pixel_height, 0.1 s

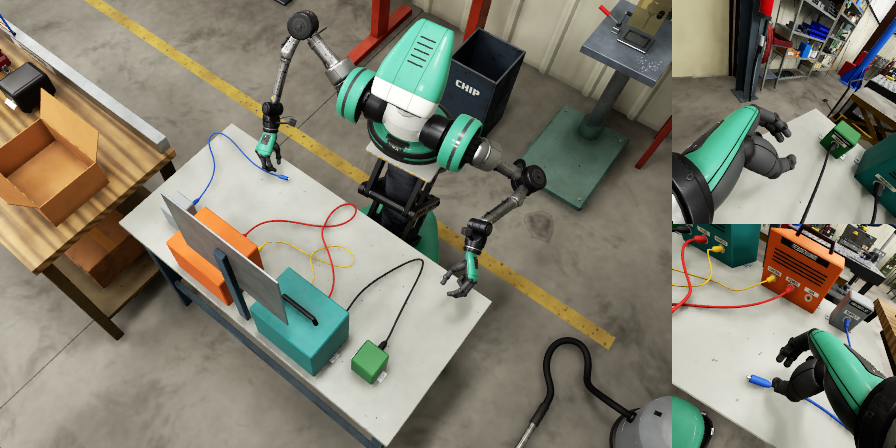R -255 1851 1302, 22 96 -20, -53 -5 -85, 24, tips 15 27 124, 24 66 125, 6 66 126, -10 40 66, -22 39 59. L 348 1741 736, -73 57 -37, -45 1 89, 28, tips 15 -26 124, 24 -69 125, 6 -68 125, -10 -40 66, -22 -39 59. Base. Camera 1936, -1 87 49, 100 1 0

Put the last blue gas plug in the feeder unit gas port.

R274159076501493502501t500499500i500500500m501501500r500500500l500500500 L447286195500500500501t500500500i499500500m500500500r500500500l500500500 B500500500
